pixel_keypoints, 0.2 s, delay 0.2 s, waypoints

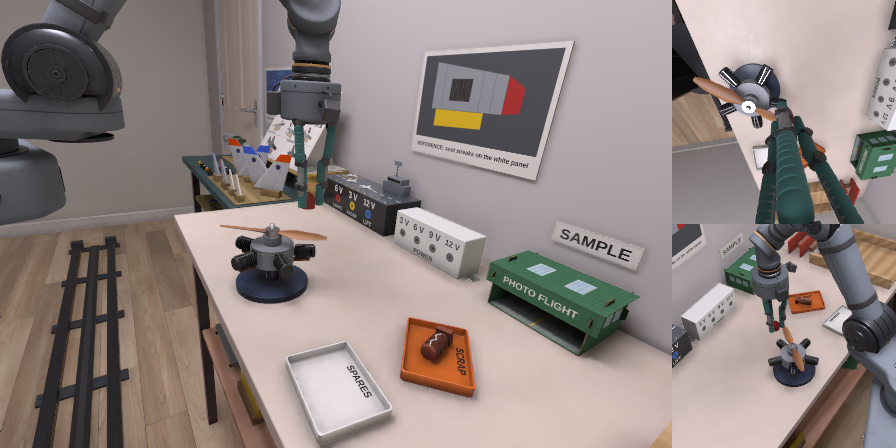R -52 -49 635, -6 93 36, 40 -31 86, 26. Base. Camera 1155, 6 -93 -36

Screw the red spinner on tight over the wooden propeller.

R437372465436477481439472451 B500500500
